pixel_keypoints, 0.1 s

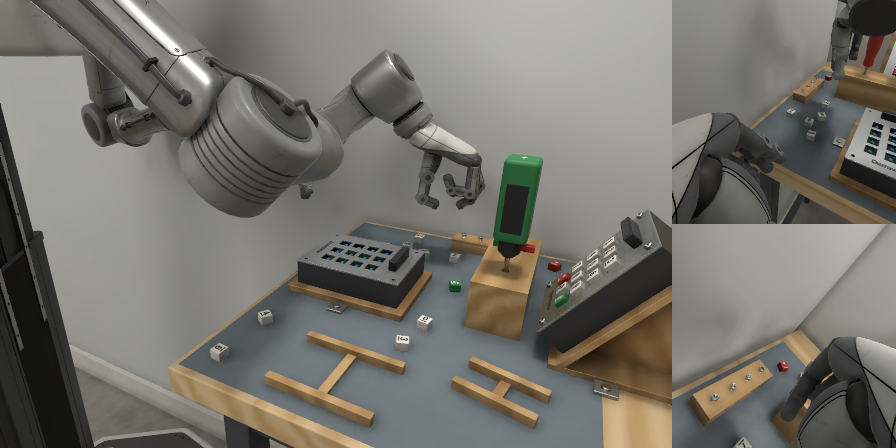R 191 -29 758, 4 93 36, 99 2 -14, 16, tips 16 26 122, 18 69 124, 7 47 80, -11 44 71. L -114 -63 845, 14 96 -24, -94 5 -32, 104, tips 9 10 133, 25 -112 135, 6 -113 135, -11 -113 131. Base. Camera 1230, 1 -93 -36

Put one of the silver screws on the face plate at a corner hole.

R622370535611473532628472536t501507500i500497500m500500500r500500499 L433362500t500500500m500500500 B500500500
